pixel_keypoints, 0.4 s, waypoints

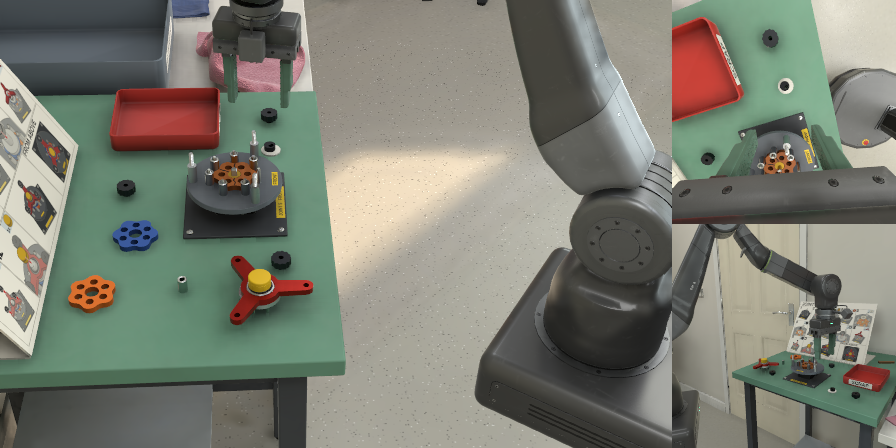R -107 -179 1362, -3 76 64, 99 11 -9, 63. Base. Camera 1705, 3 -77 -64

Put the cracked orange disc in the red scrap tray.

R401242466378348474432370461 B500500500
